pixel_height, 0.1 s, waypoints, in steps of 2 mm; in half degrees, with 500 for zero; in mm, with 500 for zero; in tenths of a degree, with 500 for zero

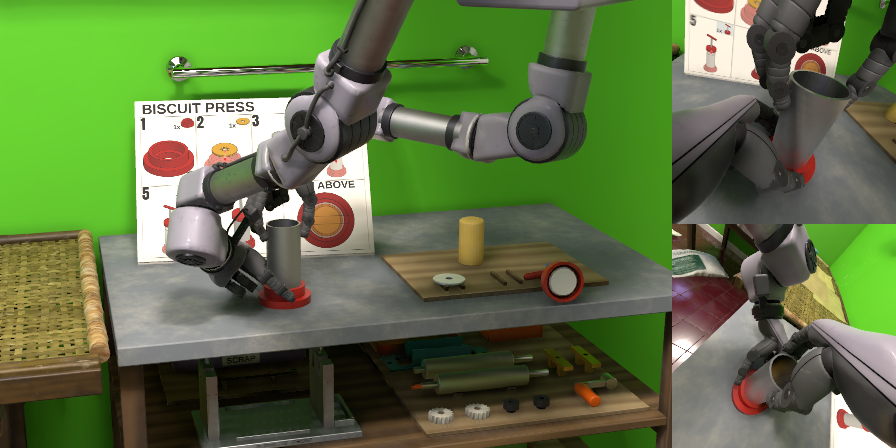R -86 473 1682, 0 100 0, -98 0 -18, 48, tips 15 15 124, 23 78 125, 5 77 126, -12 43 56, -28 40 51. L -92 568 1684, 71 68 20, 30 -3 -95, 61, tips 15 -8 124, 24 -81 125, 5 -87 125, -12 -43 55, -28 -40 51. Base. Camera 1349, 0 27 96, 100 1 0

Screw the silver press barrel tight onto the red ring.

R282229438500475500501t500500500i500500501m500501500r500499501l500499501 L280288390500500500486t503456489i498522496m499523496r500501501l500500500 B500500500
